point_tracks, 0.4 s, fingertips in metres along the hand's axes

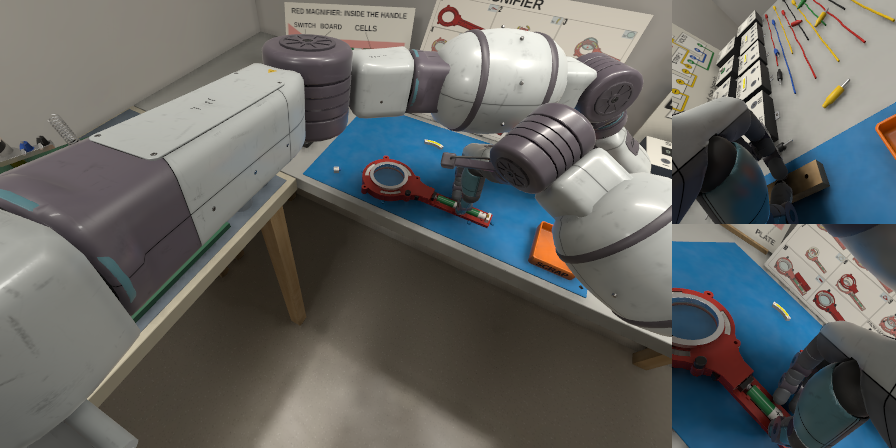R 256 -49 627, 0 61 79, 23 -77 59, 15, tips 21 40 153, 30 76 155, 6 76 154. L 515 -60 642, 6 45 89, -93 -29 21, 0, tips 24 -43 133, 27 -71 136, 9 -55 85. Base. Camera 500, 0 -60 -80
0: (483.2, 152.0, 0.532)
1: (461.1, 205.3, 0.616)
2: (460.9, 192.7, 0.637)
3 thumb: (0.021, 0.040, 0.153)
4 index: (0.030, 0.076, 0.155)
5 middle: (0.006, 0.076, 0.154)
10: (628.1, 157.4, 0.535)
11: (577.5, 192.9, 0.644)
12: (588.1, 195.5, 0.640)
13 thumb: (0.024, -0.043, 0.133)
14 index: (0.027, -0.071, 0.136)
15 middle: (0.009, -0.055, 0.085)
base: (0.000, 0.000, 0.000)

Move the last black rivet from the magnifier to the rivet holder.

0: (483.3, 152.4, 0.534)
1: (461.2, 202.6, 0.623)
2: (461.1, 195.3, 0.635)
3 thumb: (0.020, 0.046, 0.152)
10: (627.7, 157.5, 0.536)
11: (575.4, 192.5, 0.646)
12: (589.7, 196.0, 0.640)
13 thumb: (0.024, -0.037, 0.133)
14 index: (0.026, -0.078, 0.136)
15 middle: (0.009, -0.054, 0.090)
